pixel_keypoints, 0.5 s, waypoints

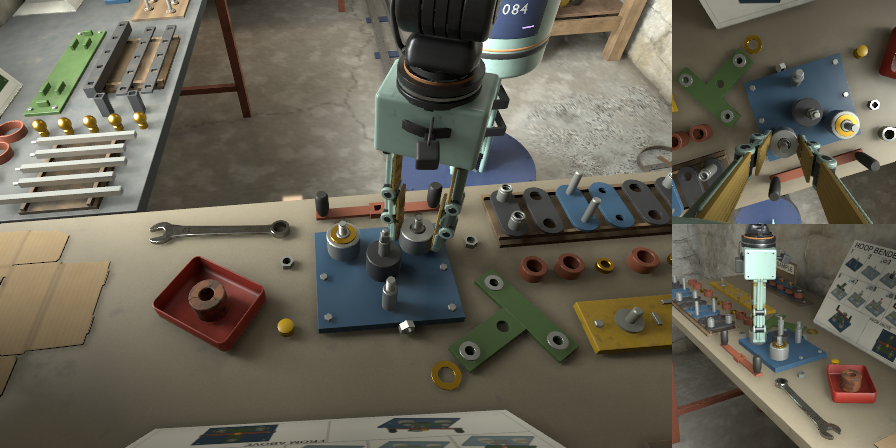R 121 6 660, 5 65 76, -93 -25 27, 49. Camera 562, -5 -65 -76

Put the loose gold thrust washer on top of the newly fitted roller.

R589413499607514497554493501
